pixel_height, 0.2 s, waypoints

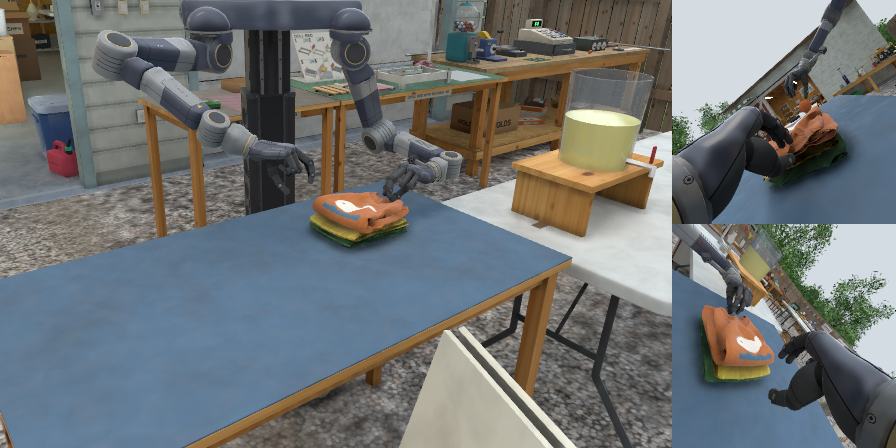R -80 486 1330, 47 87 -11, 88 -47 5, 50, tips 15 14 125, 24 80 126, 7 79 126, -10 40 66, -21 39 60. L 167 572 1488, -58 64 -50, 46 77 45, 13, tips 15 -32 124, 23 -60 125, 7 -62 126, -10 -41 63, -21 -40 57. Base. Camera 639, 1 41 91, 100 -3 0

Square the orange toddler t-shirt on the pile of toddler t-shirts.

R296182153500500500501t500500500i500500500m500500500r500500500l500500500 L390194067500500500504t500502500i500498500m500498500r500500502l500500501 B500500500
